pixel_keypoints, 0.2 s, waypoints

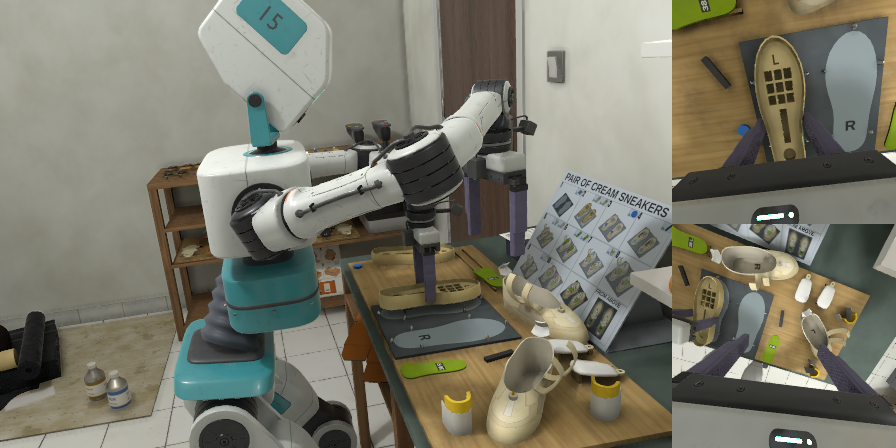R 297 27 1062, 10 95 29, 32 24 -92, 128. L 217 160 1374, 10 95 28, 13 27 -95, 70. Base. Camera 635, -10 -95 -29

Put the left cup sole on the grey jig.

R655426500 L585528501592607506584590496 B500500500
